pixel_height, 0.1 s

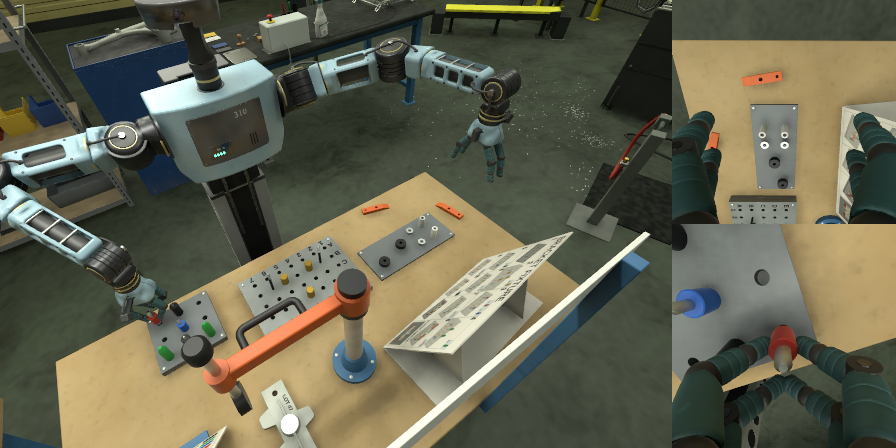R -531 803 433, 0 100 0, -97 0 -23, 15, tips 19 -16 130, 19 15 131, -19 6 127, -19 -5 127. L 363 611 763, 0 100 0, 54 0 -84, 112, tips 19 66 131, 19 -66 131, -19 -66 131, -19 66 131. Base. Camera 862, -4 74 67, 100 5 0

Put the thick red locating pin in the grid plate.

R146302099500500500485t500519491i500469483m500480488r500520487 L475162251500500500500 B500500500
